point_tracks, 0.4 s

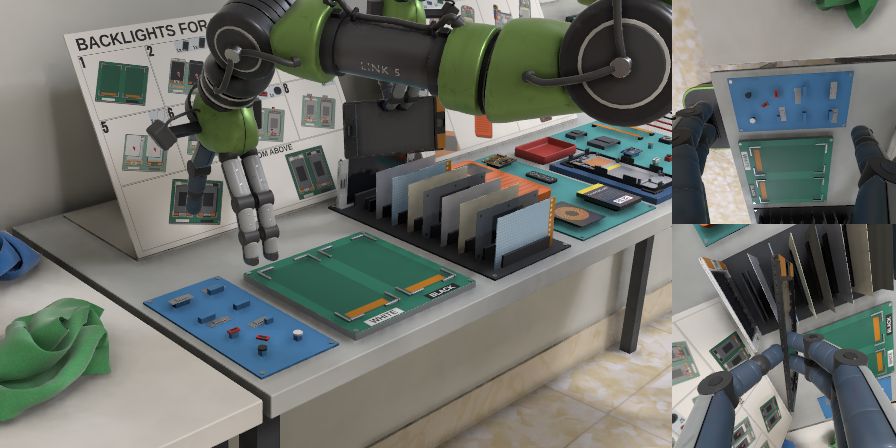R 79 -170 1394, -4 94 35, 44 33 -83, 0, tips 0 -7 144, 12 8 146, -12 8 146. L -118 0 1093, -2 92 39, -56 -33 76, 126, tips 0 75 145, 12 -74 147, -12 -74 147. Base. Camera 1366, 3 -92 -39
0: (398.4, 8.2, 1.352)
1: (389.3, 95.9, 1.402)
2: (396.6, 99.2, 1.385)
3: (0.000, -0.007, 0.144)
4: (0.012, 0.008, 0.146)
5: (-0.012, 0.008, 0.146)
10: (222.2, 114.7, 1.046)
11: (193.2, 201.5, 1.148)
12: (259.4, 247.2, 1.038)
13: (0.000, 0.075, 0.145)
14: (0.012, -0.074, 0.147)
15: (-0.012, -0.074, 0.147)
base: (0.000, 0.000, 0.000)

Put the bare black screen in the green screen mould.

0: (398.5, 20.5, 1.304)
1: (389.5, 112.0, 1.349)
2: (392.3, 115.1, 1.330)
3: (0.000, 0.000, 0.141)
4: (0.012, 0.001, 0.143)
5: (-0.012, 0.001, 0.143)
10: (222.3, 114.6, 1.046)
11: (193.3, 201.4, 1.148)
12: (259.5, 247.1, 1.038)
